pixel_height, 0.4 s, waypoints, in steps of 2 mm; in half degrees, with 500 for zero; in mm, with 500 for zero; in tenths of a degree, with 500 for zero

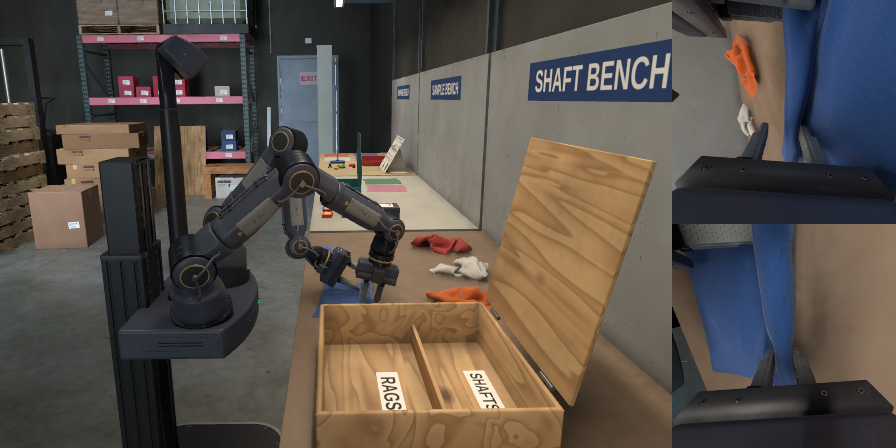R 84 555 1369, -24 97 0, 97 24 0, 25. L 76 538 1511, 87 50 7, -50 86 9, 44. Base. Camera 1374, 0 23 97, 100 1 0

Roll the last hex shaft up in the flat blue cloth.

R366302410500499478475 L361280417492499522501 B500500500
